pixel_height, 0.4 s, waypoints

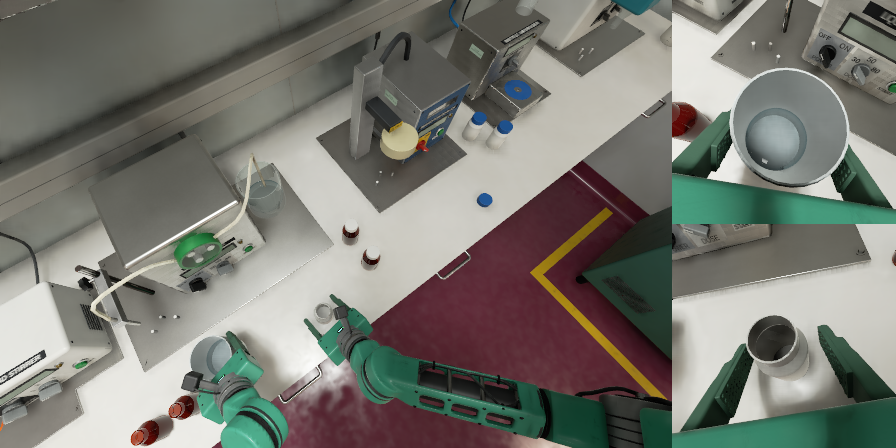R -37 789 98, -52 65 56, 73 0 68, 76. L -258 712 -2, -57 68 46, 63 0 78, 81. Base. Camera 822, 0 92 39, 100 0 0

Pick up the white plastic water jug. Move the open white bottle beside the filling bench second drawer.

R324314046 L221352113496506502489 B500500500
